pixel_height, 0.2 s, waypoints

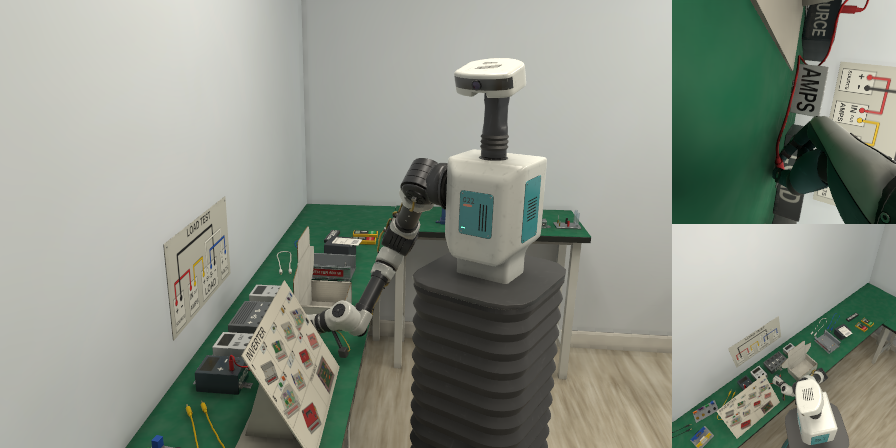R -153 908 1730, -41 57 71, -88 -5 -46, 1, tips 14 34 125, 16 55 126, 6 45 65, -10 41 58, -22 41 52. Base. Camera 920, 0 30 96, 100 1 0

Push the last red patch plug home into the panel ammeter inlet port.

R290336020500500499499t502512496i502488496m500500498r499501499l500501499 B500500500
